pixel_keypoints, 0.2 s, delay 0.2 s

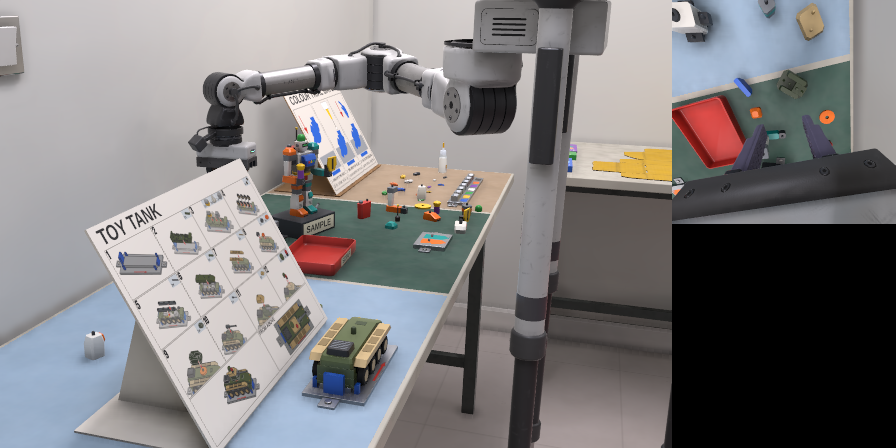R -216 -45 1571, 0 96 28, -95 -9 30, 50. Base. Camera 520, 1 -96 -28

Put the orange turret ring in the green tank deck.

R367389549385475548354470548 B500500500
